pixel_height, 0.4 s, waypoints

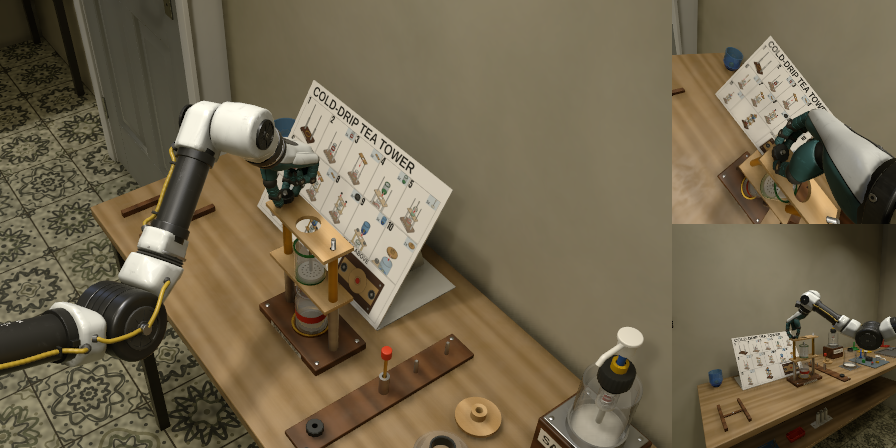R -82 871 1037, 0 100 0, 55 0 83, 21, tips 12 27 125, 25 62 125, 7 64 125, -9 40 61, -21 39 55. Base. Camera 1148, 0 67 74, 100 0 0

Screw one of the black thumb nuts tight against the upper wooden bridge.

R285192277500536500485t508531489i497487495m499486494r500501497l500500498 B500500500
